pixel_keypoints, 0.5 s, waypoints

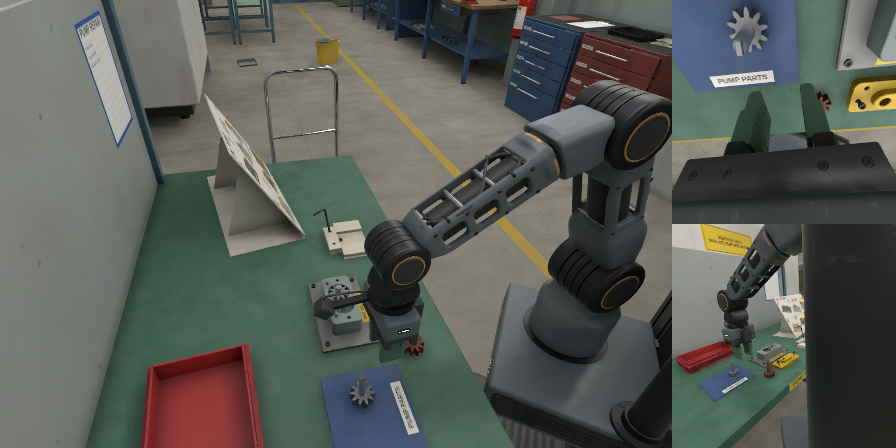R 81 192 650, 0 81 59, -29 -57 77, 32. Base. Camera 633, -1 -81 -59

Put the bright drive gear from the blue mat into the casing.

R528633443530733448520691451 B500500500
